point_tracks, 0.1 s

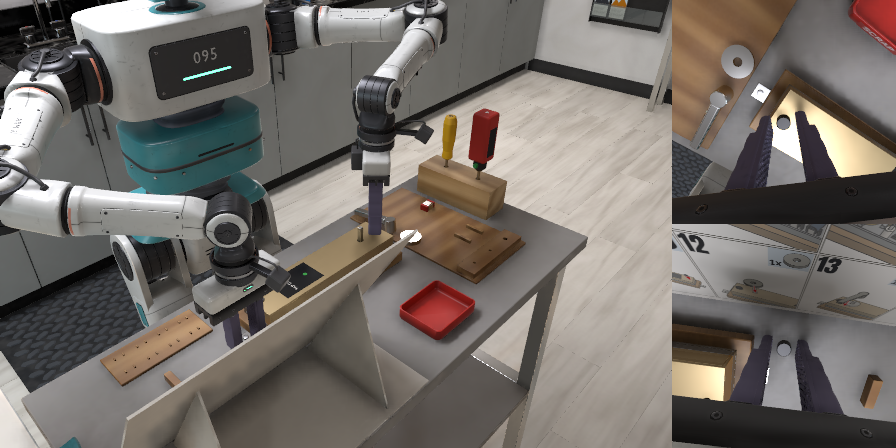R -140 209 924, 2 83 55, -71 41 -58, 28. L 75 -2 1109, 2 83 55, -6 55 -83, 28. Base. Camera 696, -2 -83 -55
0: (239.6, 296.0, 0.857)
1: (259.8, 344.6, 0.937)
2: (236.1, 360.6, 0.910)
10: (375.1, 166.9, 1.043)
11: (373.9, 228.7, 1.089)
12: (373.9, 215.2, 1.129)
base: (0.000, 0.000, 0.000)

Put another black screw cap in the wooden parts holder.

0: (239.4, 295.9, 0.857)
1: (259.8, 344.5, 0.937)
2: (236.1, 360.5, 0.910)
10: (375.1, 170.7, 1.048)
11: (374.0, 232.1, 1.094)
12: (373.9, 218.4, 1.134)
